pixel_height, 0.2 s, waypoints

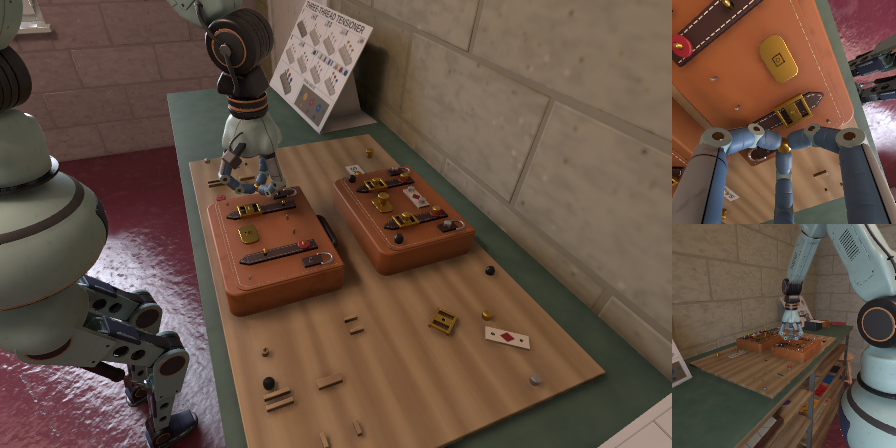R -127 401 585, 0 100 1, -78 0 63, 9, tips 0 -12 131, 11 6 131, -11 6 131. Base. Camera 503, 2 63 78, 100 -3 0

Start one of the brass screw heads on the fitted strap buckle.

R248199096499490500491t500506496i491495494m509495494 B500500500
